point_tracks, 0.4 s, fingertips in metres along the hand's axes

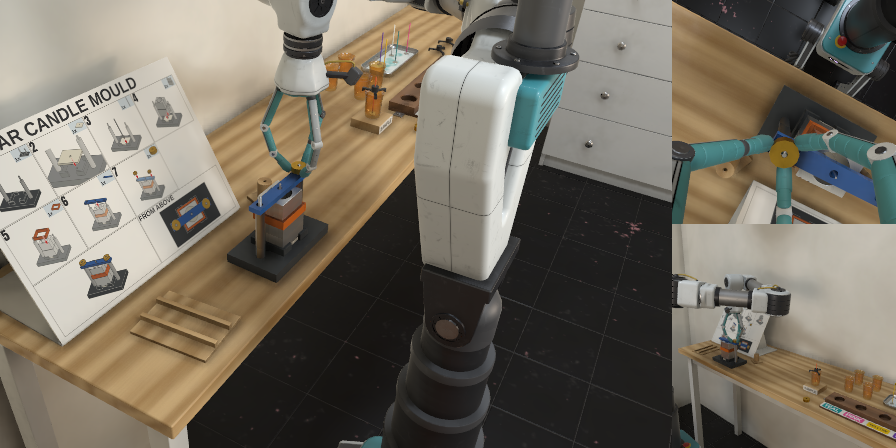R -64 -99 1114, -6 80 59, -51 48 -71, 22, tips 0 -18 199, 15 9 199, -14 9 199. Base. Camera 718, 6 -81 -59
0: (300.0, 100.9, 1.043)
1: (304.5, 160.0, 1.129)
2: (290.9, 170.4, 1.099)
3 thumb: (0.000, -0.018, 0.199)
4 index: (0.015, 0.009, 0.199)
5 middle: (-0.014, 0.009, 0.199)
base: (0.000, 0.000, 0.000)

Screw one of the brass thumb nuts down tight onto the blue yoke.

0: (300.9, 99.2, 1.042)
1: (302.2, 157.5, 1.130)
2: (295.0, 170.1, 1.095)
3 thumb: (0.000, -0.019, 0.199)
4 index: (0.017, 0.010, 0.199)
5 middle: (-0.016, 0.009, 0.199)
